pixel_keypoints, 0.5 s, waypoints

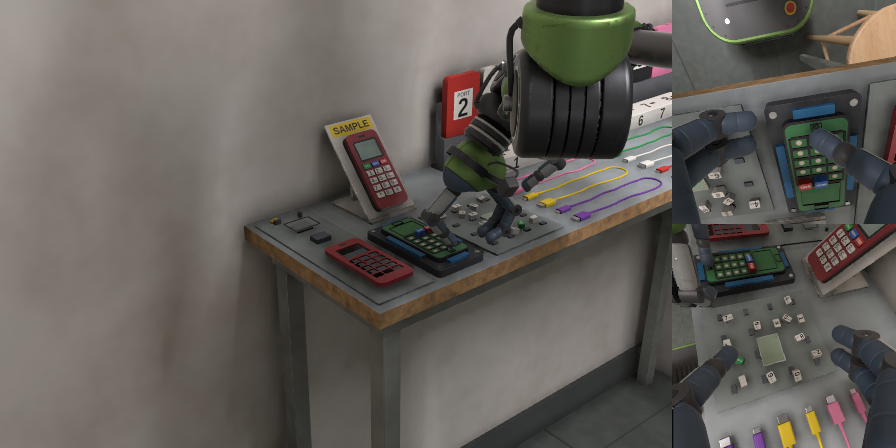R 275 -92 1242, -68 71 17, -37 -54 76, 85, tips 0 -51 146, 12 50 146, -12 50 146. L 189 27 1138, -1 91 42, -93 15 -34, 42, tips 0 29 130, 12 -29 130, -12 -30 130. Base. Camera 534, -3 -90 -42

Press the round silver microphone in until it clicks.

R729327500693437499656386502t500500500i500500501m500500501 L637408497610531497652519499t500504501i500501500m500501500 B501499500
